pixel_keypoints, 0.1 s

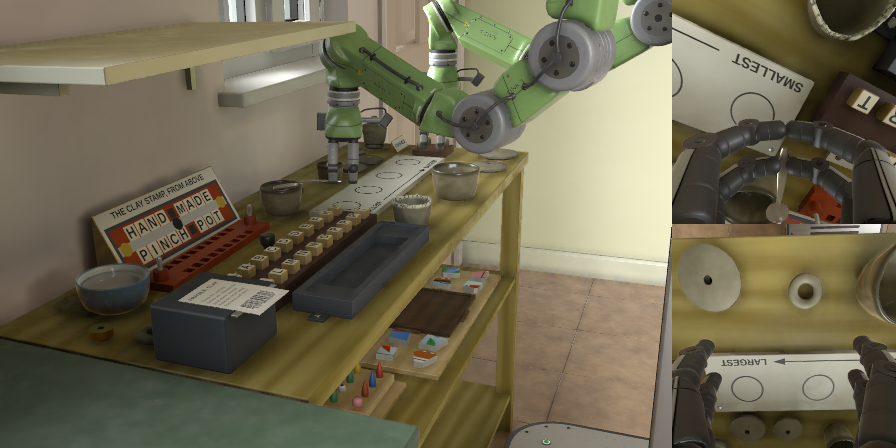R 235 -200 1730, 3 95 31, -40 30 -87, 126, tips 18 -74 147, 18 74 147, -18 74 147, -18 -74 147. L 13 -76 1477, -1 95 31, -1 31 -95, 0, tips 18 7 130, 18 -6 130, -18 -10 130, -18 10 130. Base. Camera 453, -3 -95 -31

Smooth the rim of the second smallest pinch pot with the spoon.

R605283500613355500595374500 L505335509505431508505427508t500499499i500501499m500502499r500498499
